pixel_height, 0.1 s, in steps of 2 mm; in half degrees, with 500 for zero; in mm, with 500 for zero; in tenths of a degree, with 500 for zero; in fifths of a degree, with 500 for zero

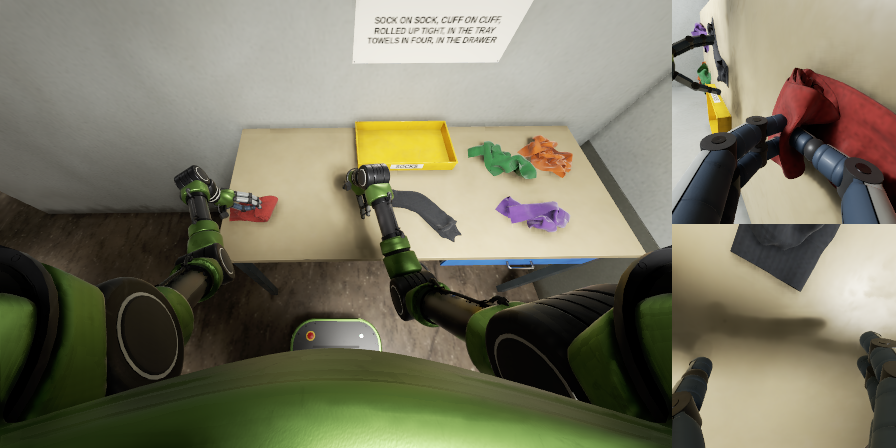R 73 796 506, 0 100 0, 51 0 -86, 126, tips 0 -75 145, 12 74 147, -12 74 147. L -303 804 489, 84 54 10, -53 84 -7, 0, tips 0 12 145, 12 -6 147, -12 -5 148. Base. Head 0 63. Camera 1674, 0 89 45, 100 0 0

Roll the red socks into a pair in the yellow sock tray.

R354199439t500500500i500500500m500500500 L255205433500498500499t500476488i500519490m500521489 B500500500 E500500
